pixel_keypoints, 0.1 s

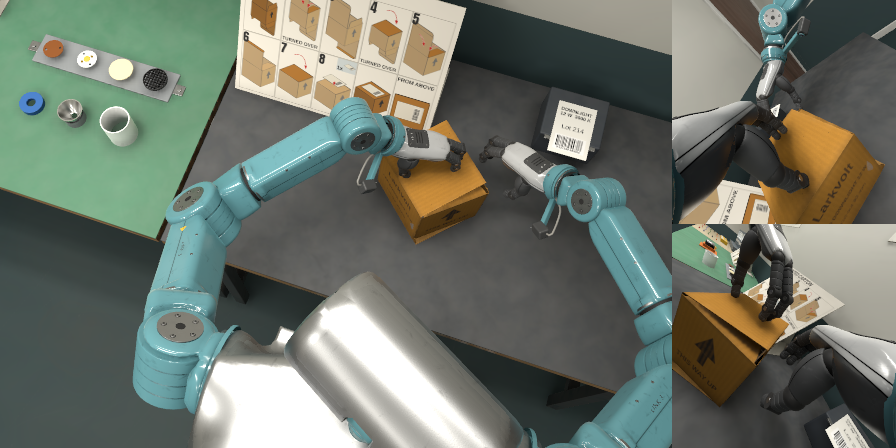R 299 -91 1258, -24 15 96, -51 -86 1, 62, tips 15 8 124, 21 86 125, 4 85 125. L 169 -100 1224, 18 29 94, -97 18 13, 70, tips 15 -4 124, 21 -89 125, 4 -89 125. Base. Camera 2102, 0 -32 -95

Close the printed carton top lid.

R692402500672456500647395500t500500500i500500500m500500500 L588376502570423501615410502t501499500i500500500m501501500 B500500500
